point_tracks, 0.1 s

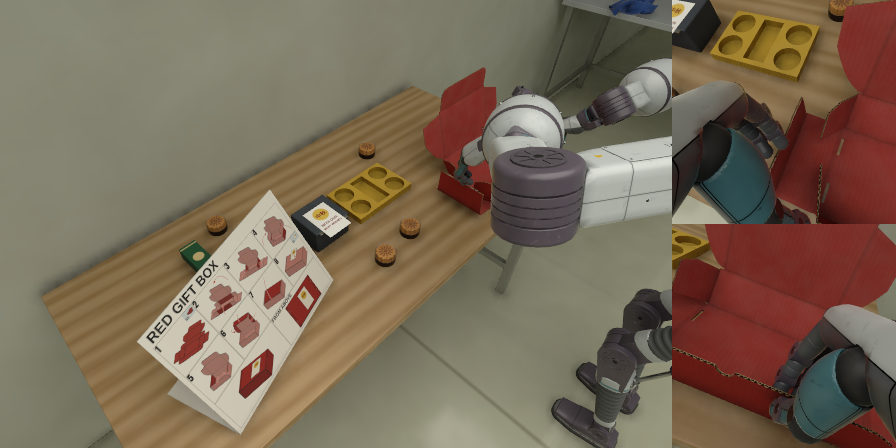R 618 -195 1339, -17 80 58, -68 -52 52, 0, tips 23 49 151, 30 65 152, 7 66 151. L 412 -145 1188, 41 43 80, 91 -22 -35, 75, tips 21 -10 153, 30 -105 155, 6 -106 155. Base. Camera 1697, -4 -69 -72
0: (552.1, 124.1, 1.269)
1: (537.1, 161.5, 1.334)
2: (531.2, 158.6, 1.344)
3: (0.023, 0.049, 0.151)
4: (0.030, 0.065, 0.152)
5: (0.007, 0.066, 0.151)
10: (478.4, 145.0, 1.092)
11: (502.7, 165.5, 1.172)
12: (467.3, 174.7, 1.205)
13: (0.021, -0.010, 0.153)
14: (0.030, -0.105, 0.155)
15: (0.006, -0.106, 0.155)
base: (0.000, 0.000, 0.000)

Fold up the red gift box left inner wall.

0: (549.8, 128.2, 1.279)
1: (535.5, 165.2, 1.344)
2: (529.6, 162.3, 1.354)
3: (0.026, 0.076, 0.139)
4: (0.029, 0.050, 0.145)
5: (0.007, 0.062, 0.150)
10: (481.1, 144.6, 1.094)
11: (503.4, 169.2, 1.172)
12: (468.8, 172.9, 1.208)
13: (0.021, -0.014, 0.153)
14: (0.030, -0.102, 0.155)
15: (0.006, -0.103, 0.155)
